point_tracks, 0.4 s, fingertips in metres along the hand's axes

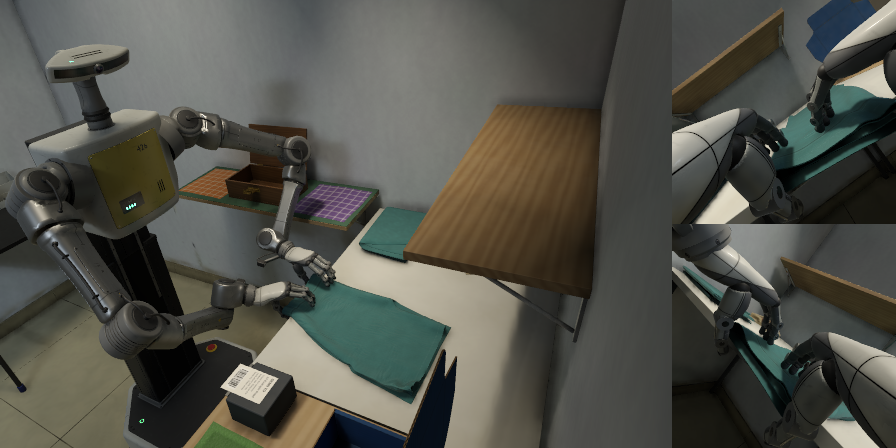R -113 259 1357, 65 63 43, 76 -59 -28, 81, tips 11 2 134, 24 99 136, 7 99 136, -11 100 131. L -54 197 1422, 55 82 13, -62 31 72, 75, tips 11 -5 134, 25 -95 135, 6 -97 135, -11 -98 132. Base. Camera 904, -10 -85 -52
0: (271.2, 284.3, 1.306)
1: (286.9, 314.8, 1.371)
2: (310.8, 297.2, 1.343)
3 thumb: (0.011, 0.002, 0.134)
4 index: (0.024, 0.099, 0.136)
5 middle: (0.007, 0.099, 0.136)
6 ring: (-0.011, 0.100, 0.131)
10: (297.7, 253.4, 1.407)
11: (310.1, 286.3, 1.456)
12: (327.4, 280.3, 1.388)
13 thumb: (0.011, -0.005, 0.134)
14 index: (0.025, -0.095, 0.135)
15 middle: (0.006, -0.097, 0.135)
16 ring: (-0.011, -0.098, 0.132)
base: (0.000, 0.000, 0.000)

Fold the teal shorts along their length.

0: (270.1, 283.2, 1.303)
1: (287.3, 312.9, 1.367)
2: (308.3, 297.4, 1.342)
3 thumb: (0.012, 0.006, 0.134)
4 index: (0.024, 0.094, 0.136)
5 middle: (0.007, 0.091, 0.136)
6 ring: (-0.011, 0.092, 0.131)
10: (297.0, 252.3, 1.409)
11: (310.6, 284.8, 1.454)
12: (325.2, 279.7, 1.395)
13 thumb: (0.012, -0.011, 0.134)
14 index: (0.025, -0.086, 0.135)
15 middle: (0.006, -0.089, 0.135)
16 ring: (-0.011, -0.092, 0.132)
